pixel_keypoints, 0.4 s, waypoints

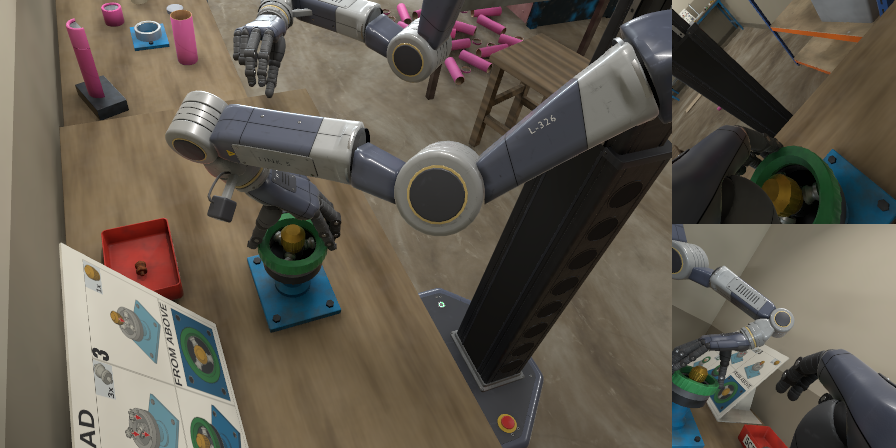R -126 -244 942, -10 100 -1, -18 -3 -98, 54, tips 15 12 125, 24 81 125, 6 82 125, -10 40 66, -22 39 59. L -65 27 818, -7 65 76, -99 1 -10, 96, tips 15 13 123, 21 -106 124, 4 -105 125, -12 -101 122, -27 -98 106. Base. Camera 761, 6 -66 -75

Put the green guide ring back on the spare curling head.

R434189500434300502420281497t500499500i500500500r500500500l500500500 L457443502420527502492526501t500501500i500499500m500499500r500499500l500499500 B500500500
